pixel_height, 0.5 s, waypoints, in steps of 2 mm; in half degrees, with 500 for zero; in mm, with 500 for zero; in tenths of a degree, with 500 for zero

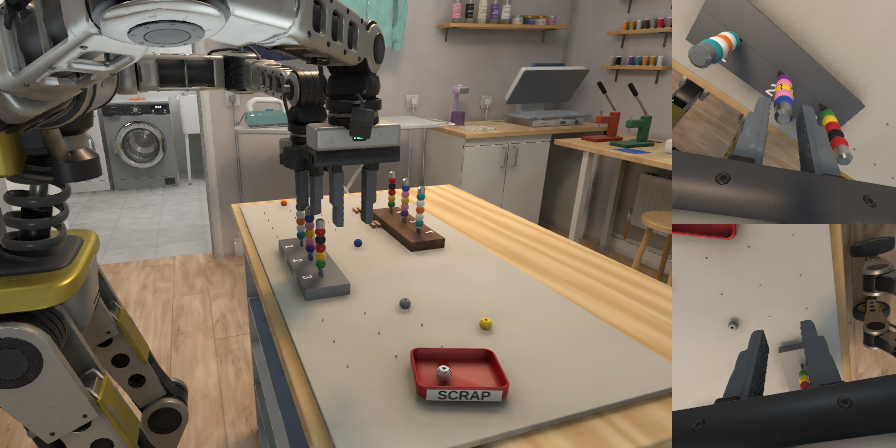R 21 196 591, 0 100 0, -95 0 -30, 30. L -50 255 820, 0 100 0, 69 0 -72, 25. Base. Camera 1213, 0 33 94, 100 0 0

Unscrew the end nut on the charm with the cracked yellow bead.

R352214508499500500500 L309205479500637500500 B500500500
